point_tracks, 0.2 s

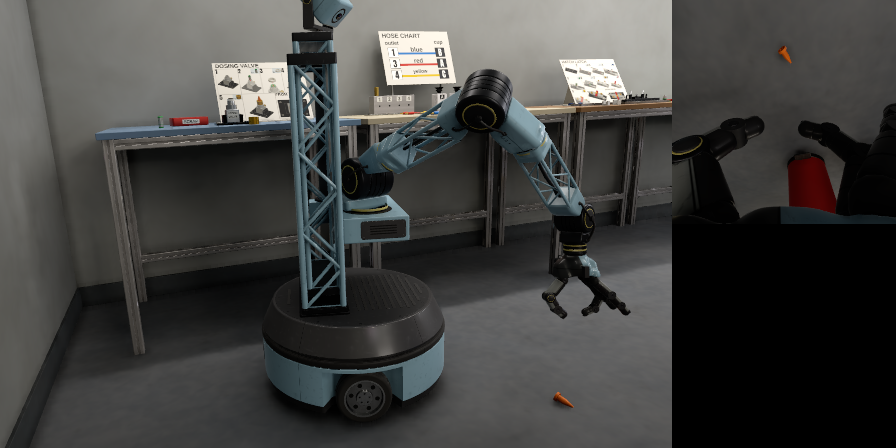R 681 259 1392, 6 99 9, 100 -6 1, 42, tips 0 -37 161, 30 125 157, 0 28 160, -30 125 157. Base. Camera 922, -4 -97 -24
0: (574.1, 272.4, 1.380)
1: (563.8, 314.6, 1.391)
2: (585.4, 313.3, 1.392)
3: (0.000, -0.037, 0.161)
4: (0.030, 0.125, 0.157)
5: (0.000, 0.028, 0.160)
6: (-0.030, 0.125, 0.157)
base: (0.000, 0.000, 0.000)

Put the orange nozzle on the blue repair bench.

0: (573.4, 279.0, 1.396)
1: (562.4, 319.7, 1.412)
2: (582.6, 320.9, 1.397)
3: (0.000, -0.029, 0.158)
5: (0.000, 0.026, 0.160)
